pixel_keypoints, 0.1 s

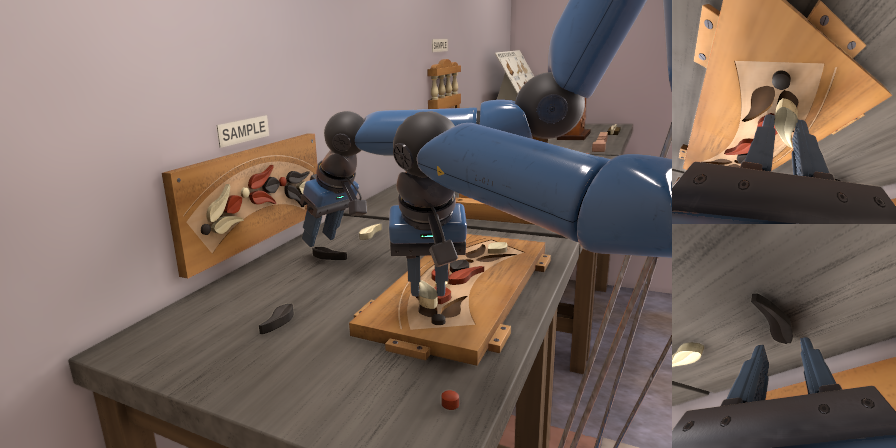R -32 20 1030, -22 77 59, -76 24 -61, 40. L 129 84 747, 11 78 61, -99 3 15, 24. Base. Camera 366, -7 -95 -30

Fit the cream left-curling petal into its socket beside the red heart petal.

R496445501494514501470526501 L589491502582592499597592504 B500500500
